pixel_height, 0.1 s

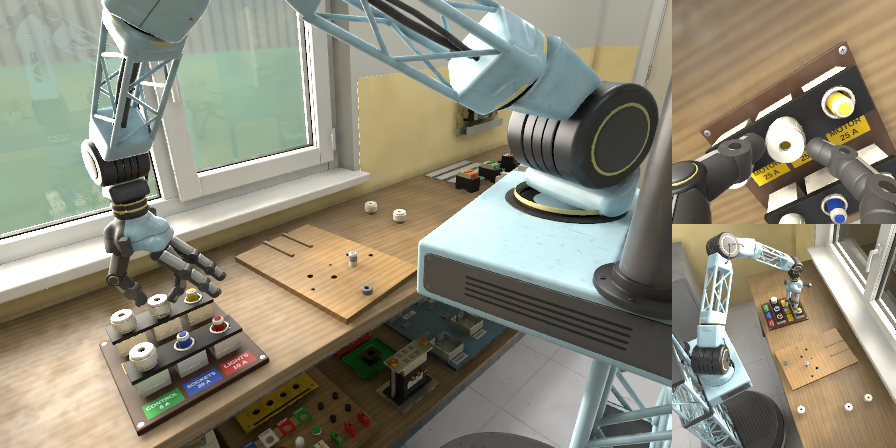R -384 444 678, 0 100 0, 100 0 9, 39, tips 0 -30 176, 30 125 157, 0 32 178, -30 125 157. Camera 544, -2 41 91, 100 5 0

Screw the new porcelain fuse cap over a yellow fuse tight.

R154292102500452500514t500492499m500505500r500499501
